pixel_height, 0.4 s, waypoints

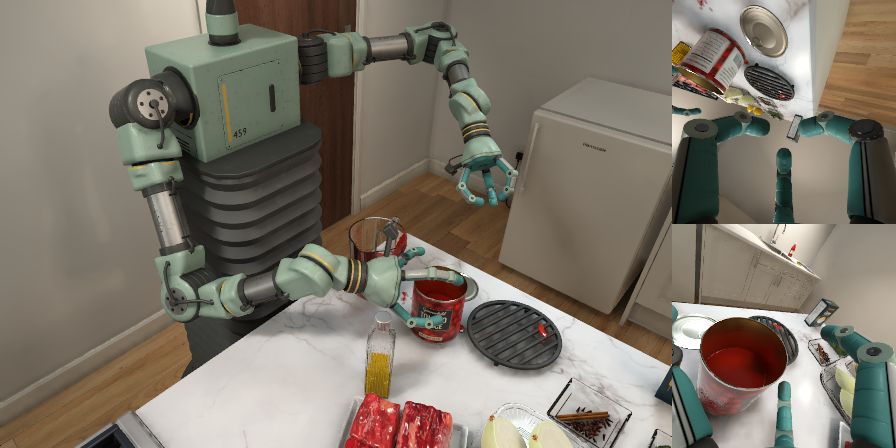R 194 631 696, 97 25 7, 7 -1 -100, 130, tips 0 -110 127, 47 27 147, -47 28 146. L 343 600 937, 15 64 -75, 39 66 64, 35, tips 0 26 132, 22 -12 133, -22 -13 133. Camera 764, 0 57 82, 100 0 0

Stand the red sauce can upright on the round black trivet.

R445312069500500500501t500499499i499500500m500501500 L491203165500500500499t500501501i499500500m500500500
